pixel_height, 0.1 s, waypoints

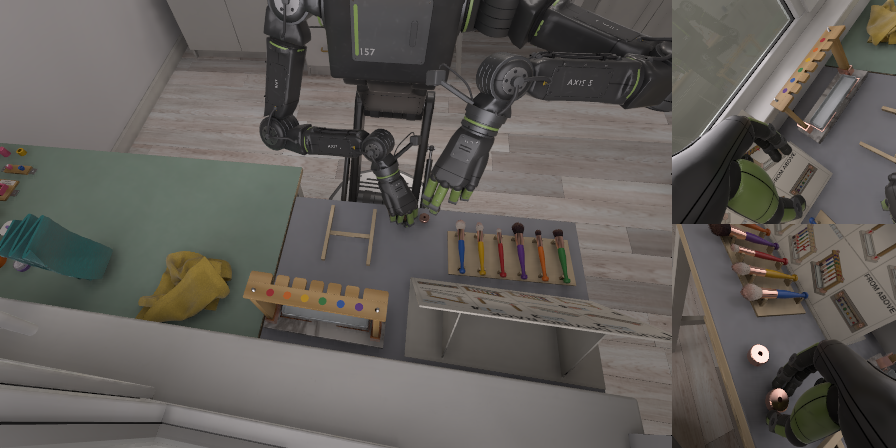R 112 855 498, 0 100 0, 50 0 -86, 22, tips 15 27 125, 24 64 126, 6 64 125, -10 40 66, -21 39 60. L 154 580 385, 0 100 0, 57 0 82, 47, tips 15 -17 125, 24 -80 126, 6 -80 126, -10 -40 66, -21 -39 60. Base. Camera 871, -7 87 49, 100 8 0

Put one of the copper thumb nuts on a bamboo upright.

R401214017500501499485t500504499i499498499m500499499l500500500 L440192291500499500495t500500500i500503499m500503499r499500500l501500500 B500500500
